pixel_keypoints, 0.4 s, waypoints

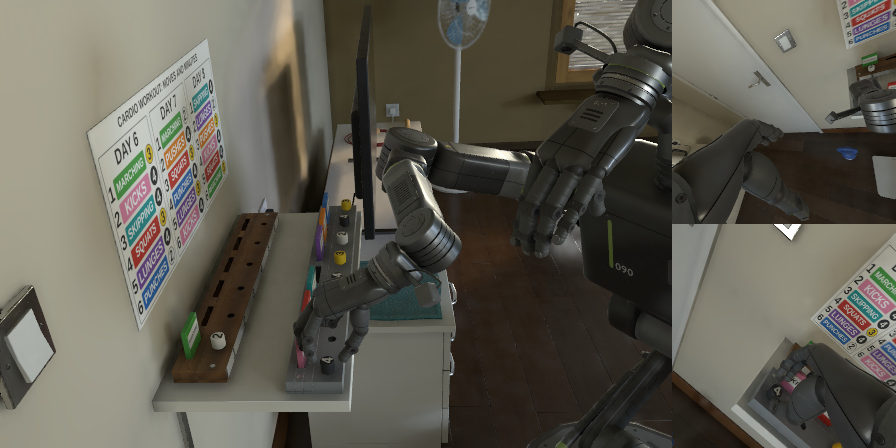R -12 188 900, -20 88 42, -97 -13 -19, 32, tips 15 23 125, 24 70 125, 6 70 126, -10 40 66, -21 39 60. L 245 -3 669, 7 88 46, 85 -29 44, 96, tips 15 12 123, 21 -106 124, 4 -106 125, -13 -107 122, -28 -104 102. Base. Camera 1501, -7 -89 -46

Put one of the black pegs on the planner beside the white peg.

R509601508505704507479700509t500506500i500495500m500494500r500500500l500500500 L735336500 B500500500
